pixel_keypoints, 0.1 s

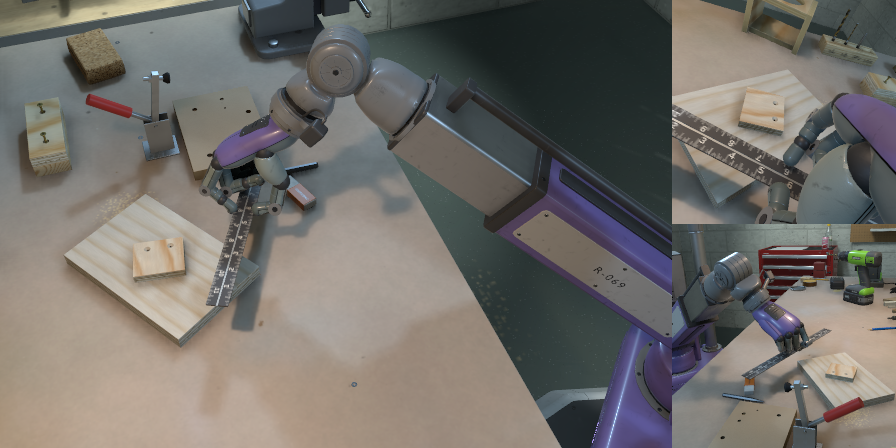R -113 -11 953, -2 86 50, -99 -8 9, 2, tips 18 31 104, 18 64 105, 7 32 70, -8 28 65, -17 31 57. Camera 761, 0 -68 -74

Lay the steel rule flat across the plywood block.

R368371492376505492362501494t500509495i502490495m500500500r500500499l500500501
